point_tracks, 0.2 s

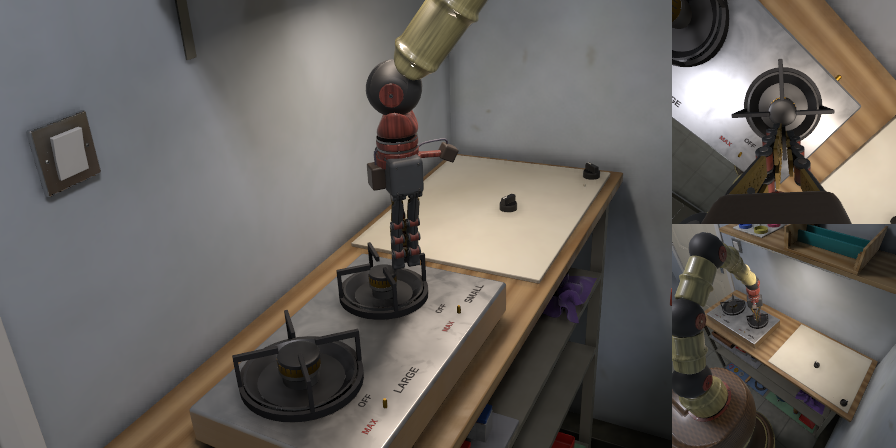R 111 50 1169, 9 90 43, -22 -40 89, 5. Base. Camera 699, -10 -90 -43
0: (398.9, 185.9, 1.117)
1: (405.3, 257.0, 1.158)
2: (400.6, 250.2, 1.180)
base: (0.000, 0.000, 0.000)

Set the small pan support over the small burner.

0: (399.3, 186.0, 1.117)
1: (406.8, 259.1, 1.151)
2: (399.4, 248.5, 1.186)
